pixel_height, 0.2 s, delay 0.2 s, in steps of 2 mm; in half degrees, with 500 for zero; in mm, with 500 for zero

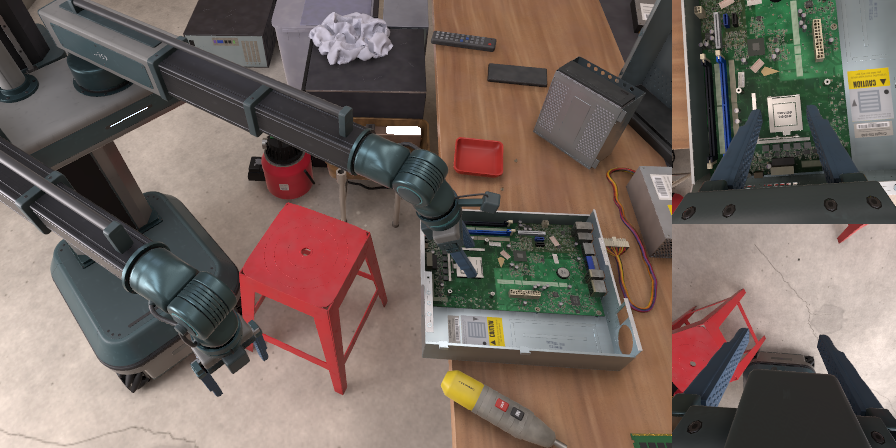R -193 799 289, 0 100 0, -77 0 -64, 80. L 208 773 485, 45 89 -3, -9 1 -100, 51. Camera 1574, -3 81 59, 100 4 0

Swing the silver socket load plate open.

R239370388500500500500 L460261392506499524500
